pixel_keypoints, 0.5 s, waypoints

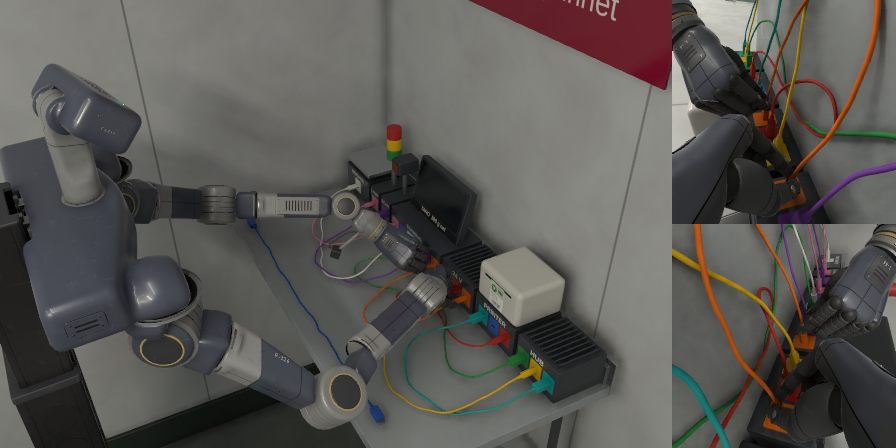R 258 172 1566, 69 39 61, -39 -51 76, 0, tips 16 36 124, 16 54 125, 6 44 69, -10 41 61, -21 40 55. L 202 104 1666, 68 37 63, -43 -50 75, 0, tips 16 -37 125, 16 -54 126, 7 -44 68, -10 -41 61, -21 -40 55. Base. Camera 1091, -5 -82 -57

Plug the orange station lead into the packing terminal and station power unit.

R581586500616618498610607501t499506498i500496499m500500500r500500500l500500500 L551537500580560500585567501t499494498i501506498m500500500r500500500l500501500 B499500500
